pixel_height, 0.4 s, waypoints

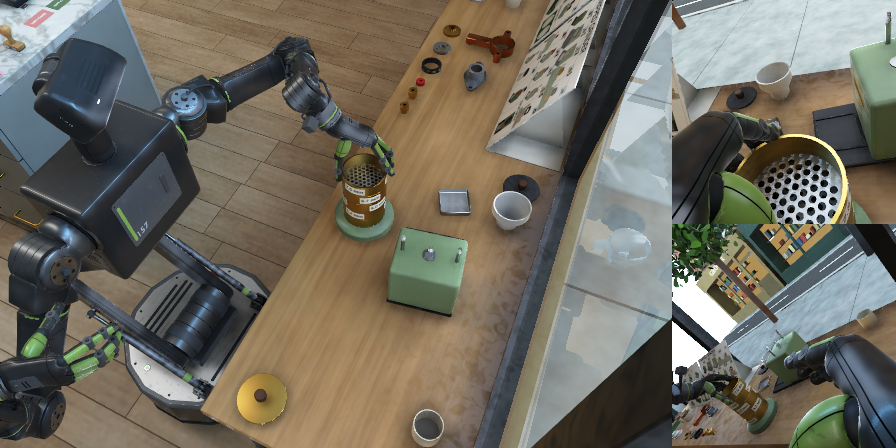R -448 795 376, 40 13 91, 92 -7 -40, 96, tips 15 -12 123, 21 106 124, 4 106 125, -13 107 122, -28 104 102. L 18 916 775, 9 94 -33, -100 9 -2, 96, tips 19 6 124, 23 -110 122, 3 -104 125, -22 -91 123, -33 -96 107. Base. Camera 1085, -4 82 57, 100 5 0

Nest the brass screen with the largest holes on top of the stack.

R084319290500500501500t500500500i500500500r500500500 L361172168500500500500t497519493i498488490m501485493r504479495l503485491 B500500500
